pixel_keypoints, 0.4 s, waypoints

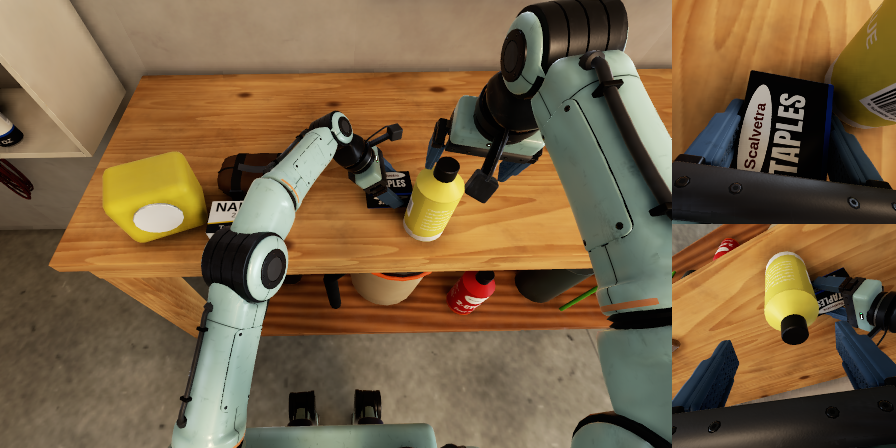R 192 -88 469, 8 22 97, -97 -20 13, 94. L 133 -83 751, 64 39 66, 4 85 -53, 74. Camera 1540, 0 -53 -85

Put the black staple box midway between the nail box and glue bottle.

R664343500 L527398481560462485554417481
